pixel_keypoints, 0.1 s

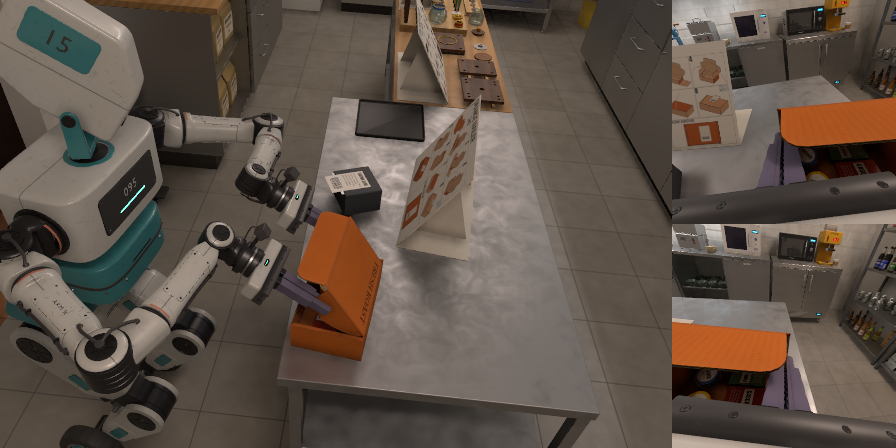R -24 170 1127, 83 53 18, -27 65 -70, 2. L 27 29 1289, 84 50 21, -19 63 -76, 2. Base. Camera 1023, 5 -74 -67

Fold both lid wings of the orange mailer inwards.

R436582508487619502485629506 L464484508508522506509516502 B500500500
